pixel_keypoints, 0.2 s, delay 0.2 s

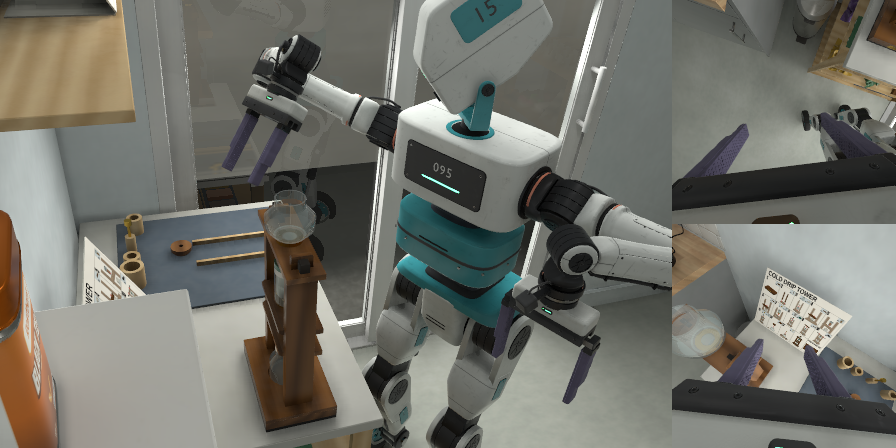R -187 -105 1224, -46 88 4, -71 -40 57, 72. L 341 255 1066, -5 84 55, -69 -42 58, 128. Base. Camera 1042, 5 -84 -54

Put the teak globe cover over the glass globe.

R412361562397448568376422571 L711640500659683500733755500 B500500500
